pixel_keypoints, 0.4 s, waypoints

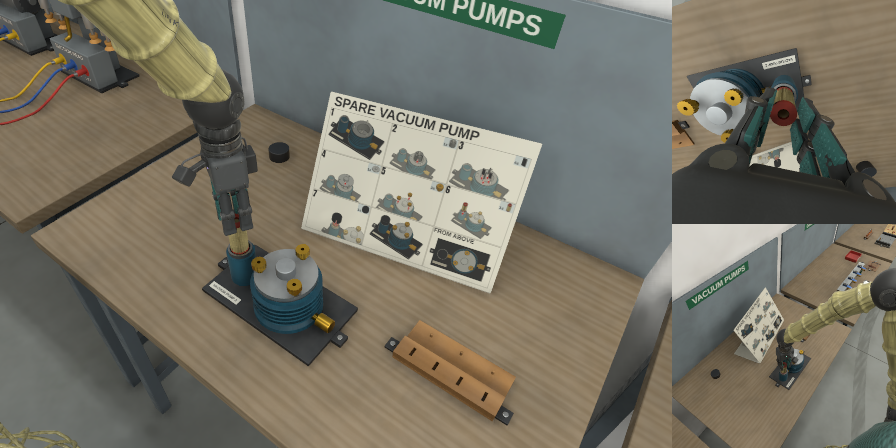R -180 -15 868, -1 72 69, -40 -64 66, 31. Base. Camera 1653, 2 -71 -70

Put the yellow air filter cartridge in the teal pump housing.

R391430530404520530397495525 B500500500
